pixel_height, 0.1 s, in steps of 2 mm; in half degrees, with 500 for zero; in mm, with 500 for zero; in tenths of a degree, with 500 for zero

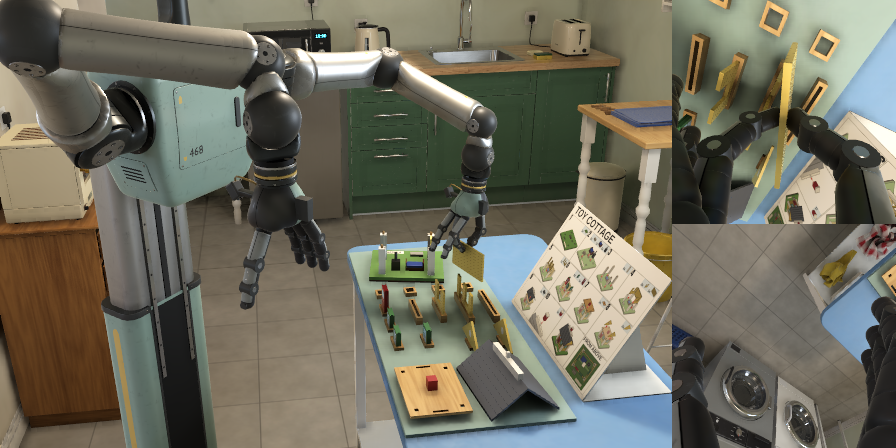R -92 480 948, 0 100 0, 57 0 82, 126, tips 0 -75 145, 23 74 147, 0 74 147, -23 74 147. L 301 765 1653, -9 99 -5, 89 10 45, 0, tips 0 10 144, 23 -82 144, 0 -7 146, -23 -78 145. Base. Camera 1722, -1 39 92, 100 3 0

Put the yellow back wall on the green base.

R280275621500500500500 L447234487500469500500t500489495i500503501m500519490r500501500 B500500500
